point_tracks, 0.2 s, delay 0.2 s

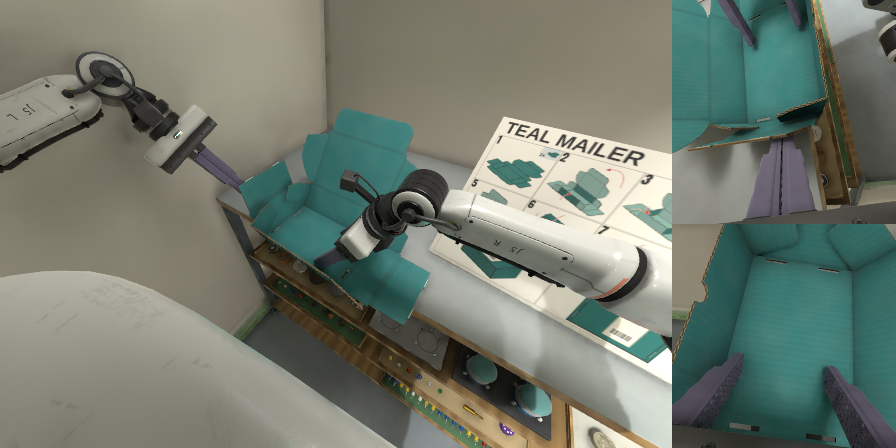R -5 54 515, -45 34 82, 59 -58 56, 90. L -214 -82 513, 55 54 64, -52 82 -25, 0. Base. Head 28 46. Camera 1225, 0 -70 -72
0: (361.7, 229.8, 0.416)
1: (317.9, 262.7, 0.483)
2: (346.3, 231.9, 0.546)
10: (191.4, 147.5, 0.436)
11: (238.8, 190.5, 0.510)
12: (244.3, 183.7, 0.515)
base: (0.000, 0.000, 0.000)
head: (0.497, 0.800)

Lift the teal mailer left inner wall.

0: (361.3, 233.6, 0.423)
1: (318.8, 266.9, 0.490)
2: (346.2, 235.7, 0.553)
10: (215.5, 142.7, 0.433)
11: (258.4, 191.1, 0.490)
12: (265.8, 182.9, 0.498)
